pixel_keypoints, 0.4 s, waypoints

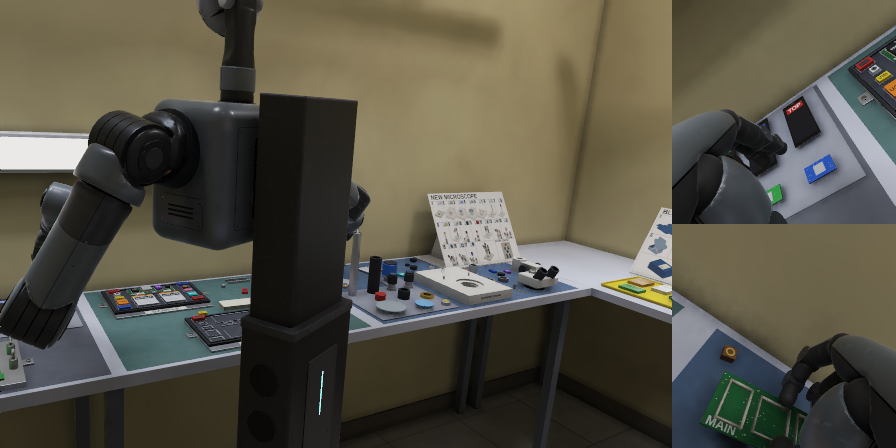R -24 143 1968, -7 98 21, -45 -22 87, 13, tips 17 26 108, 26 66 109, 6 45 66, -13 41 58. L -623 122 1289, -8 97 21, 63 21 -75, 96, tips 17 13 122, 29 -106 123, 6 -107 125, -18 -107 121. Base. Camera 588, 8 -97 -21

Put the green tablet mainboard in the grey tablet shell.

R473479443473533448471531443t501502499i500496499m500500500r500500500 L224502500t500500500r500500500 B500500500
